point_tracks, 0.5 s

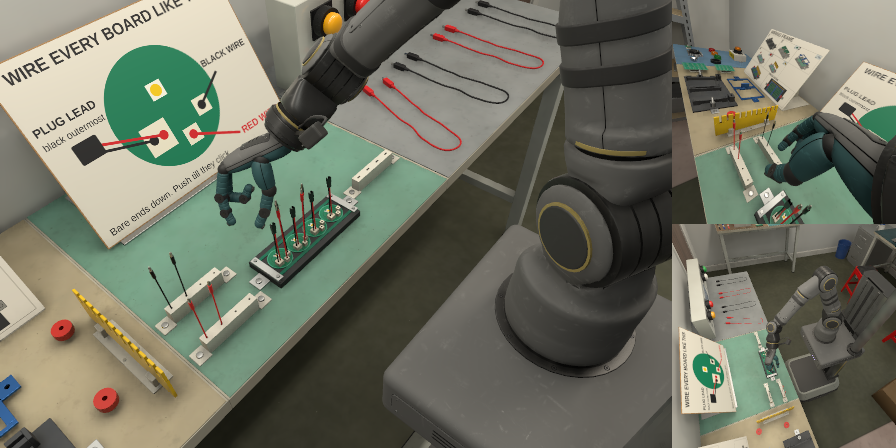R -116 -7 676, -5 94 33, -99 -9 12, 14, tips 13 21 105, 13 58 105, 5 37 62. Base. Camera 635, -4 -68 -73
0: (243.3, 122.8, 0.636)
1: (257.0, 218.5, 0.674)
2: (231.3, 216.1, 0.679)
3: (0.013, 0.021, 0.105)
4: (0.013, 0.058, 0.105)
5: (0.005, 0.037, 0.062)
base: (0.000, 0.000, 0.000)

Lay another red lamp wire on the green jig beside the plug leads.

0: (206.0, 179.7, 0.626)
1: (223.6, 274.1, 0.662)
2: (197.4, 271.6, 0.667)
